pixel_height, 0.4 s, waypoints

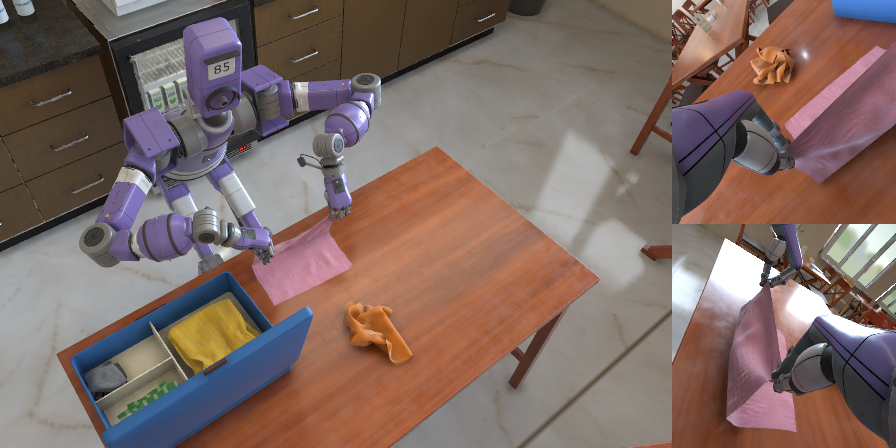R -160 1373 1033, 17 98 4, 96 -17 23, 0, tips 13 41 126, 22 50 126, 3 49 127, -13 47 122. L 37 1374 1183, -4 100 9, -40 -10 91, 0, tips 14 -41 125, 22 -50 125, 4 -44 124, -12 -47 121. Base. Camera 1486, 3 77 64, 100 -3 0

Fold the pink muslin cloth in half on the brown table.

R270264105500500500500t503516495i498489496m501494497r500500500 L340224105508500503500t502487495i499508497m500501499r500499500 B500500500
